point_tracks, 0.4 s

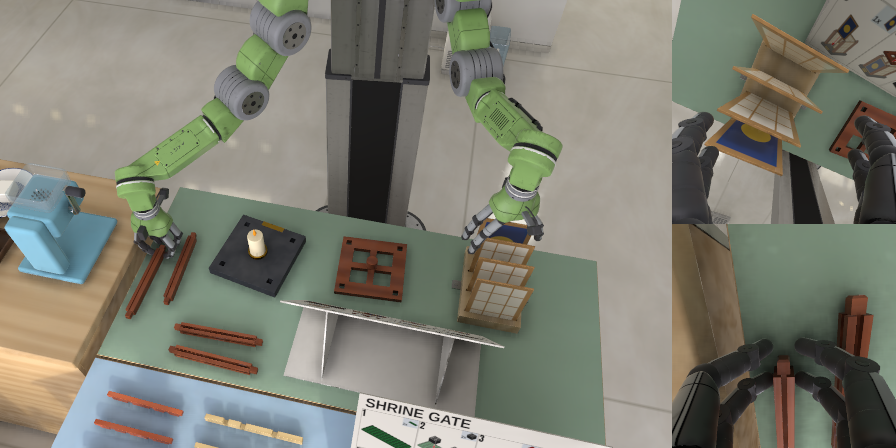R -439 58 1492, 0 60 80, 97 19 -14, 19, tips 18 -17 147, 18 18 146, -18 18 146, -18 -18 147. L 353 25 1251, 0 60 80, -97 18 -14, 126, tips 18 74 147, 18 -74 147, -18 -74 147, -18 74 147. Base. Camera 2031, 0 -59 -80
0: (149.4, 217.5, 1.396)
1: (154.2, 244.6, 1.495)
2: (168.6, 247.6, 1.489)
3: (0.018, -0.017, 0.147)
4: (0.018, 0.018, 0.146)
5: (-0.018, 0.018, 0.146)
6: (-0.018, -0.018, 0.147)
10: (515.4, 198.9, 1.155)
11: (468.9, 240.9, 1.241)
12: (533.2, 228.4, 1.261)
13: (0.018, 0.074, 0.147)
14: (0.018, -0.074, 0.147)
15: (-0.018, -0.074, 0.147)
16: (-0.018, 0.074, 0.147)
base: (0.000, 0.000, 0.000)

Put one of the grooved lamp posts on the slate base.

0: (149.6, 217.7, 1.396)
1: (157.1, 245.4, 1.494)
2: (166.0, 247.2, 1.491)
3: (0.018, -0.009, 0.147)
4: (0.018, 0.010, 0.147)
5: (-0.018, 0.018, 0.147)
6: (-0.018, -0.016, 0.147)
10: (515.4, 199.0, 1.155)
11: (468.8, 241.0, 1.241)
12: (533.2, 228.5, 1.261)
